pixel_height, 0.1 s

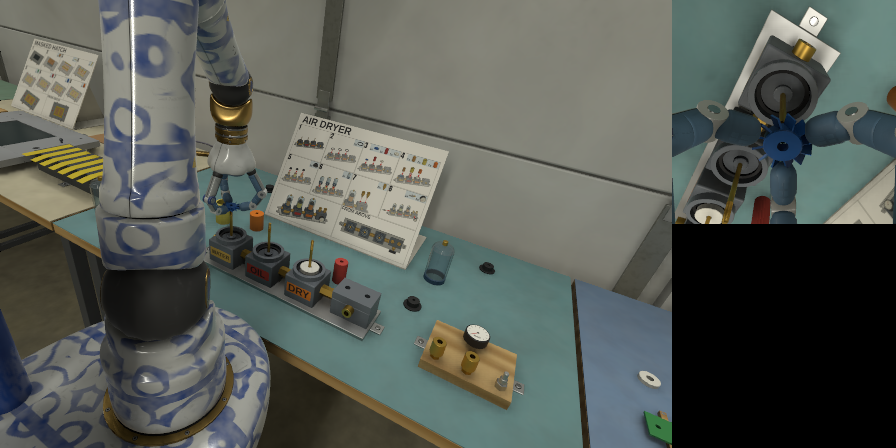R -171 378 695, 0 100 0, 48 0 88, 31, tips 0 -25 132, 20 12 132, -20 11 131. Base. Camera 510, 6 48 87, 99 -13 0

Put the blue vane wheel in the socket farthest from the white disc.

R231218109500500500485t500505498i493496496m507496497 B500500500
